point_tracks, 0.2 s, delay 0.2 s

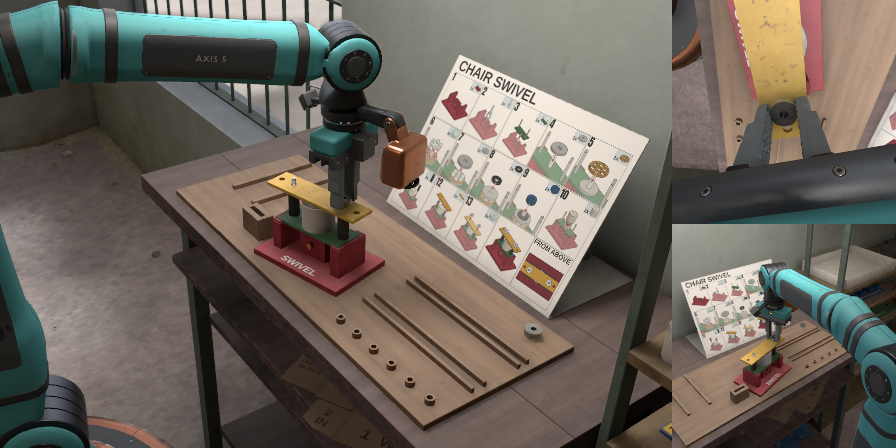R 12 -42 1238, 0 85 52, 60 -41 68, 24. Camera 757, 0 -86 -52
0: (343.7, 123.4, 1.176)
1: (334.2, 200.9, 1.223)
2: (351.4, 189.8, 1.253)

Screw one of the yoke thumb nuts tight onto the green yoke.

0: (343.8, 123.3, 1.176)
1: (331.2, 195.0, 1.239)
2: (354.8, 195.5, 1.238)
